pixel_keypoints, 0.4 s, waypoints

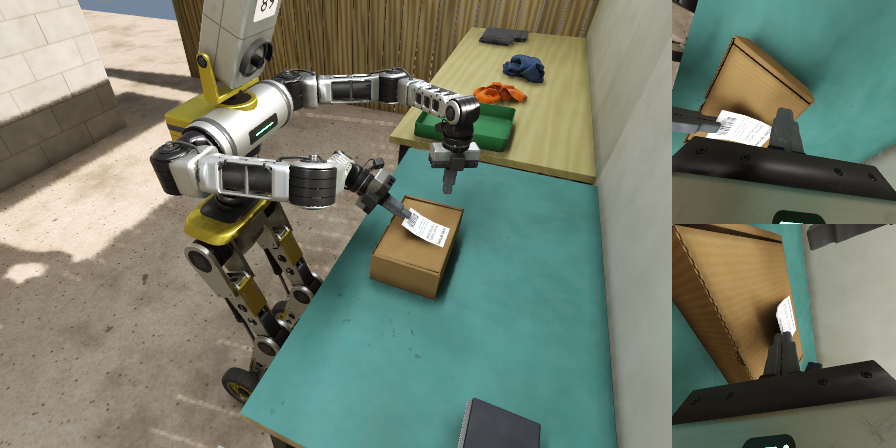R 176 -24 984, 80 60 1, 41 -55 -73, 0. L 289 -92 1007, 1 79 62, 100 -1 -1, 0. Base. Camera 745, -1 -76 -65

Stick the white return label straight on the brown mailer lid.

R527450512563495512567488512 L618383500 B500500500
